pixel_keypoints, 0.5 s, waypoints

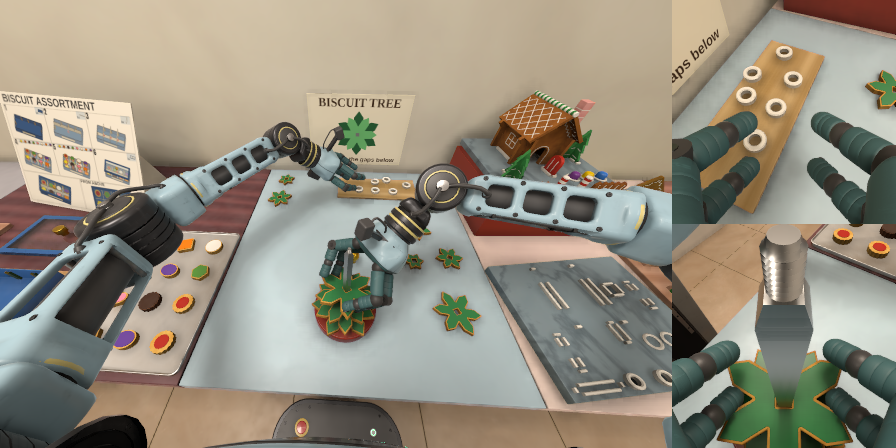R 7 110 378, -66 73 21, -51 -63 58, 52, tips 19 -35 123, 19 33 125, -19 37 123, -19 -37 125. L 48 -132 624, 75 22 62, 34 68 -65, 35, tips 19 26 131, 19 -26 131, -19 -26 131, -19 25 131. Base. Head 3 47. Camera 459, 0 -68 -73

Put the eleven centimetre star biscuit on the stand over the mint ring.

R556519509522630490493563524t500490508i500512506m500509509r500490506 L497406578530432584520418576m500500500r500500500 B500500500 E501500
